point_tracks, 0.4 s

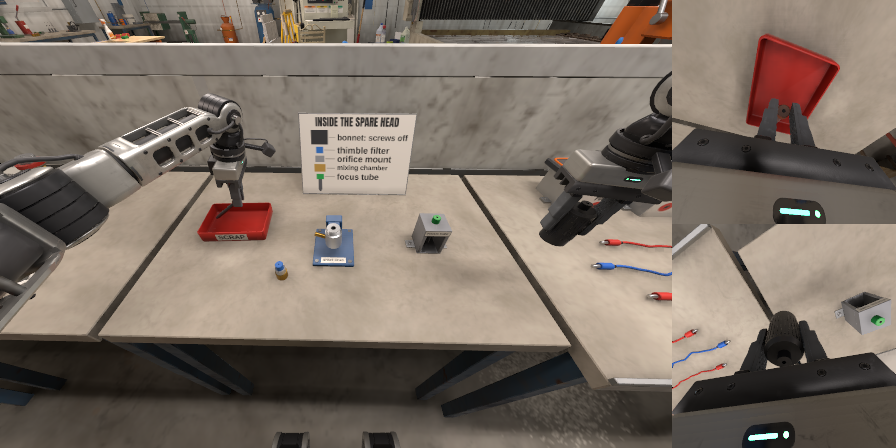R 397 0 386, 0 71 71, -97 -17 18, 41. L -252 -65 579, -14 71 69, 12 70 -70, 17. Base. Head 0 45. Camera 455, 0 -71 -71
0: (629.8, 160.1, 0.301)
1: (585.9, 226.3, 0.381)
2: (545.0, 220.2, 0.392)
10: (228.8, 155.1, 0.496)
11: (236.2, 202.5, 0.566)
12: (238.8, 193.6, 0.592)
base: (0.000, 0.000, 0.000)
head: (-0.002, 0.783)

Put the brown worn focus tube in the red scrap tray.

0: (630.5, 159.7, 0.300)
1: (582.8, 225.6, 0.381)
2: (548.8, 220.4, 0.390)
10: (233.4, 168.2, 0.520)
11: (240.1, 211.8, 0.590)
12: (242.3, 203.6, 0.614)
